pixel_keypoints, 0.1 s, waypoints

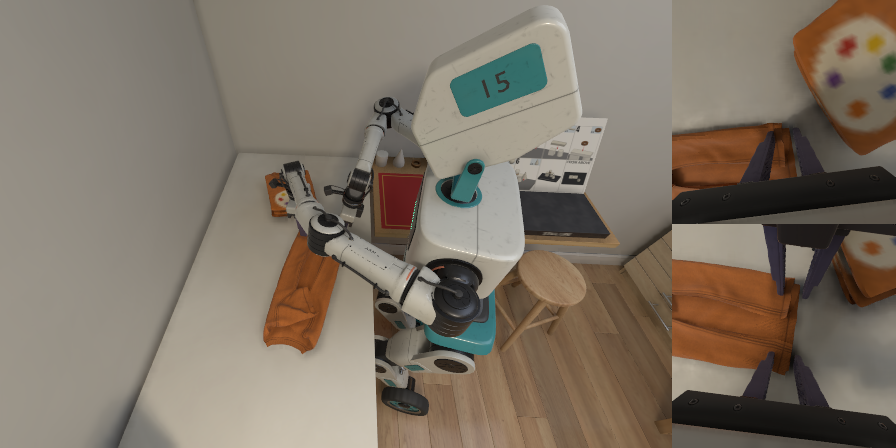R 14 37 1115, -22 65 73, 20 -70 69, 35. L -113 17 1131, 7 68 73, 21 -72 66, 34. Base. Camera 1675, 1 -64 -77

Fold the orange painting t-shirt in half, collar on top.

R511481497501522501504509494 L464471498470500496466512502 B500500500
